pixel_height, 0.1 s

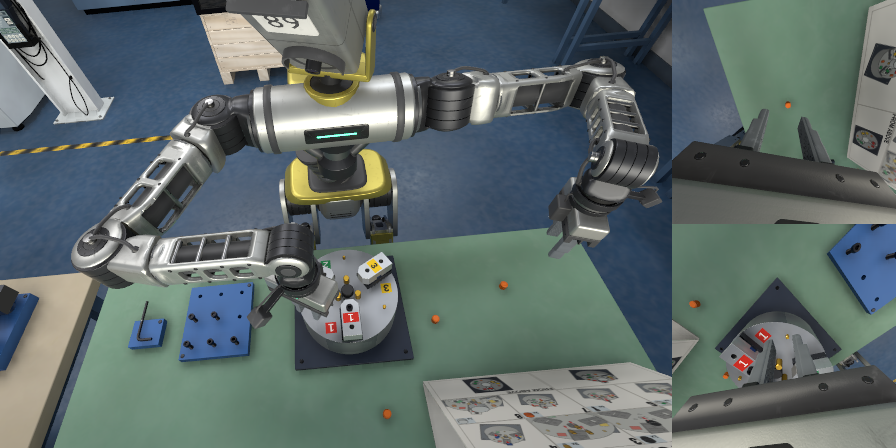R -84 604 242, 0 100 0, -89 0 45, 25. L 392 576 356, 0 100 0, -28 0 -96, 42. Base. Camera 757, -5 81 58, 100 6 0

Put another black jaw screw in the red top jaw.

R290312146501463500500 L555241181500500500500 B500500500
